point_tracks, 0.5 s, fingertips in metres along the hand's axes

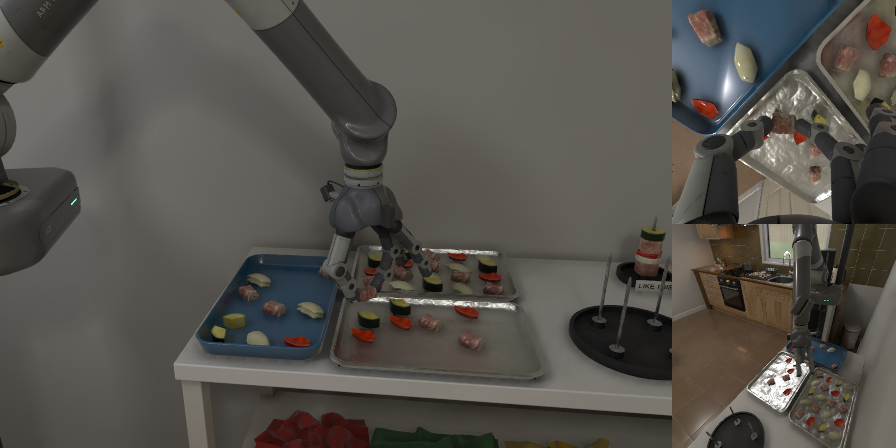R 47 99 932, 3 93 37, 81 -24 54, 28, tips 0 -27 176, 30 110 168, 0 25 178, -30 111 167. Base. Camera 491, -1 -94 -35
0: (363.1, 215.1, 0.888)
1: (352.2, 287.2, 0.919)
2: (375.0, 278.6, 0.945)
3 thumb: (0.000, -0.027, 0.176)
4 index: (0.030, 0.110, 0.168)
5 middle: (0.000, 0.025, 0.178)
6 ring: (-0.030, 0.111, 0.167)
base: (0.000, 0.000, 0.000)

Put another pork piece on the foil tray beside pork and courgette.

0: (413.6, 213.8, 0.905)
1: (403.2, 280.7, 0.950)
2: (423.0, 282.5, 0.941)
3 thumb: (0.000, -0.023, 0.175)
4 index: (0.030, 0.110, 0.167)
5 middle: (0.000, 0.019, 0.177)
